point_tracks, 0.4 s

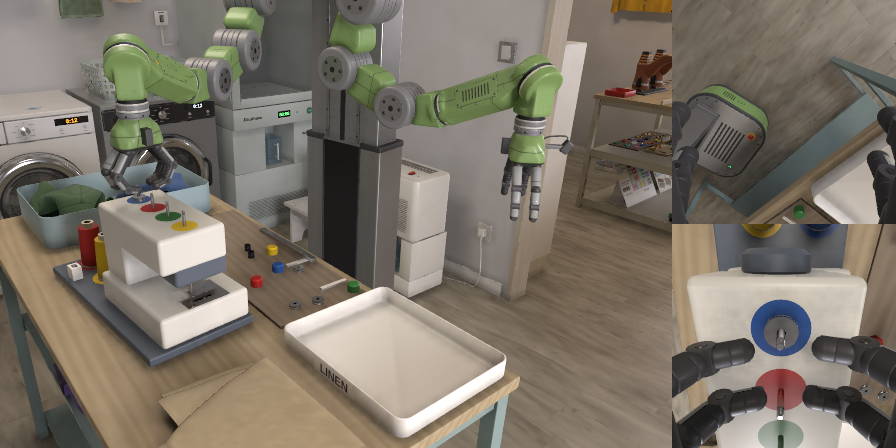R -384 -66 1144, -1 92 39, 70 -27 66, 35, tips 18 -26 131, 18 25 131, -18 20 129, -18 -20 129. L 383 -47 1207, -2 92 39, -14 39 -91, 126, tips 18 74 147, 18 -74 147, -18 -74 147, -18 74 147. Base. Camera 1422, 1 -92 -39
0: (134.7, 130.8, 1.097)
1: (129.3, 193.3, 1.126)
2: (154.8, 186.9, 1.163)
3: (0.018, -0.026, 0.131)
4: (0.018, 0.025, 0.131)
5: (-0.018, 0.020, 0.129)
6: (-0.018, -0.020, 0.129)
10: (525.5, 145.2, 1.160)
11: (522.7, 213.8, 1.141)
12: (512.3, 189.2, 1.274)
13: (0.018, 0.074, 0.147)
14: (0.018, -0.074, 0.147)
15: (-0.018, -0.074, 0.147)
16: (-0.018, 0.074, 0.147)
base: (0.000, 0.000, 0.000)

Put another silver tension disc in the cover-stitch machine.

0: (169.8, 118.5, 1.112)
1: (163.2, 180.6, 1.141)
2: (188.1, 174.4, 1.178)
4: (0.018, 0.026, 0.131)
5: (-0.018, 0.026, 0.130)
6: (-0.018, -0.026, 0.130)
10: (525.5, 145.2, 1.160)
11: (522.7, 213.7, 1.141)
12: (512.3, 189.1, 1.274)
